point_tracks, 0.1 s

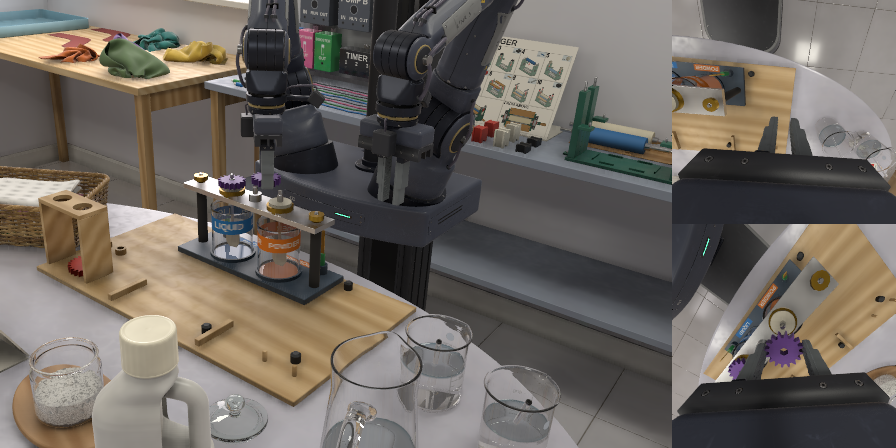R -125 -86 1257, -4 91 40, 15 41 -90, 51. L 89 -47 1134, -5 91 40, 80 27 -53, 17. Base. Camera 1385, 5 -91 -41
0: (265.6, 110.0, 1.209)
1: (264.3, 168.7, 1.289)
2: (266.7, 182.4, 1.225)
10: (396.2, 121.7, 1.086)
11: (399.9, 196.6, 1.124)
12: (380.5, 190.9, 1.144)
base: (0.000, 0.000, 0.000)

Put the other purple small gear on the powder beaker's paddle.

0: (265.5, 110.1, 1.208)
1: (264.5, 169.6, 1.285)
2: (266.5, 181.4, 1.229)
10: (396.1, 121.7, 1.086)
11: (399.8, 196.7, 1.124)
12: (380.4, 190.9, 1.144)
